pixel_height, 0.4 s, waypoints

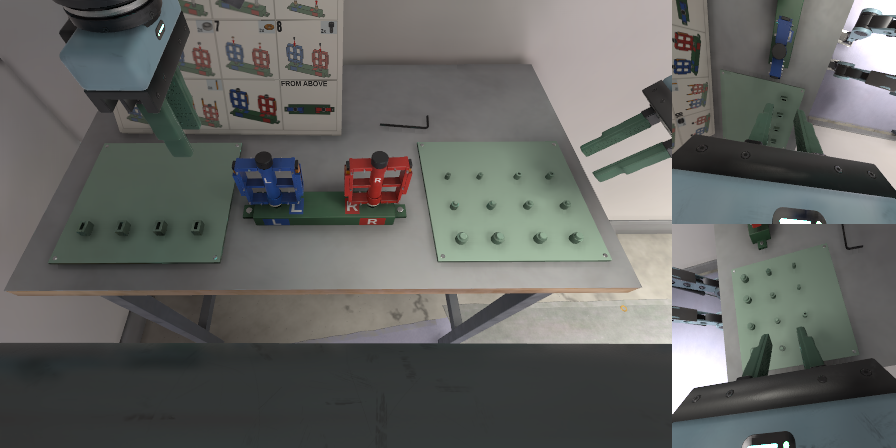R 370 348 304, -61 79 0, -1 0 100, 36. L -162 248 256, -1 100 0, 1 0 -100, 30. Base. Head 0 60. Camera 443, 0 87 50, 100 0 0

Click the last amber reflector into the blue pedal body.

R598159095 L311139164500499500500 E500500
